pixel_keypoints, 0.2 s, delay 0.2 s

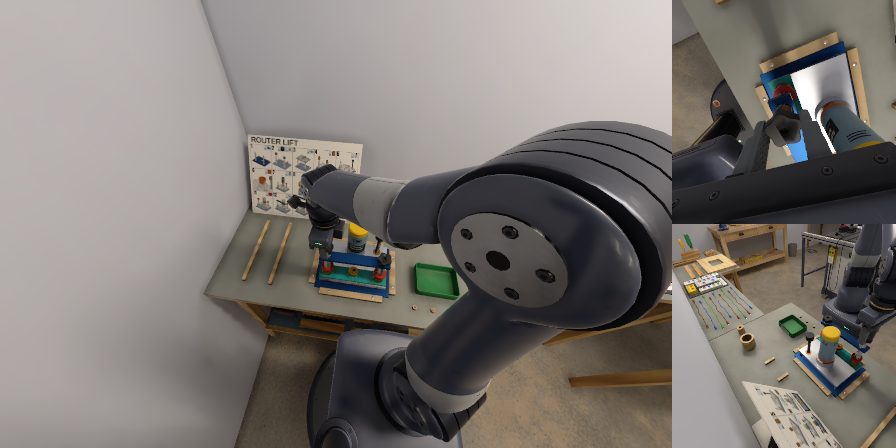R -25 64 607, 0 61 79, 23 -77 59, 35. Base. Head 9 52. Camera 707, 0 -62 -79

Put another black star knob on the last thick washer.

R488496512488540528490532493 B500500500 E499500
